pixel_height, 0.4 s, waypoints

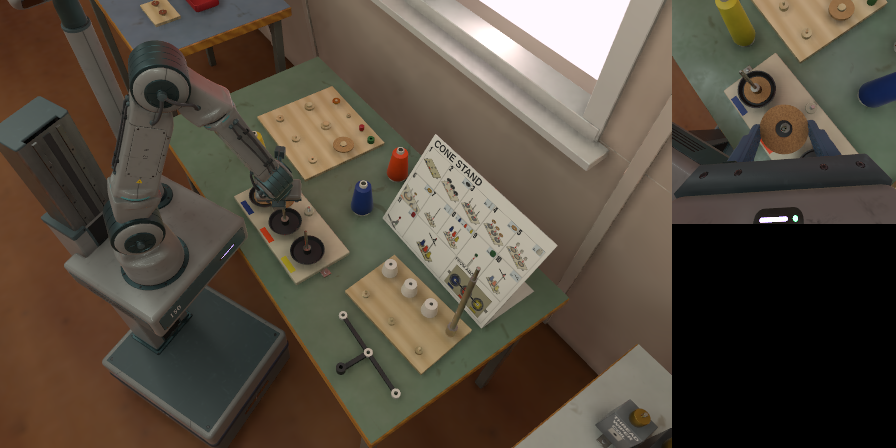R -146 1089 853, -2 89 45, 100 1 2, 66. Base. Camera 1236, 0 82 58, 100 0 0

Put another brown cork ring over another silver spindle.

R282206110500500500494 B500500500
